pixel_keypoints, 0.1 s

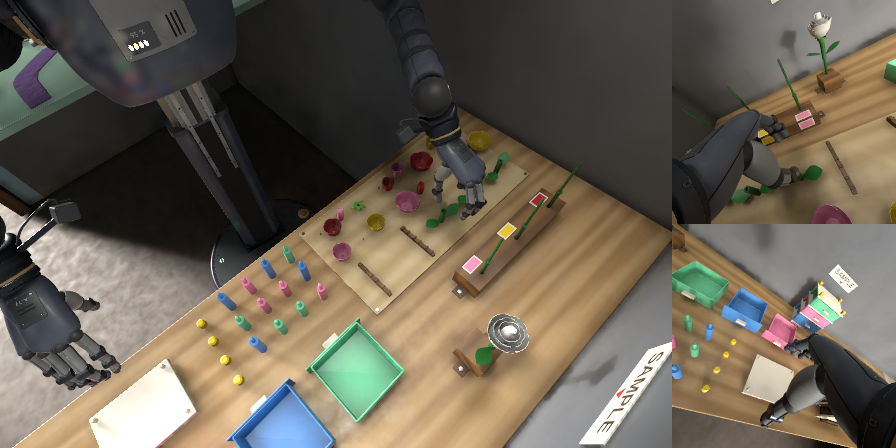R -365 174 557, 10 51 85, 54 70 -48, 96, tips 15 -12 123, 21 106 124, 4 106 125, -13 107 122, -28 104 102. L 243 -42 757, 0 70 72, -70 -51 50, 49, tips 15 -17 125, 23 -82 126, 6 -80 126, -10 -40 66, -22 -39 60. Base. Camera 742, -10 -51 -85

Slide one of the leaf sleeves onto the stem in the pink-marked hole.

R204630500 L624403498602456503621476515t500491500i500511500m500512500r500500499l500500500 B500500500
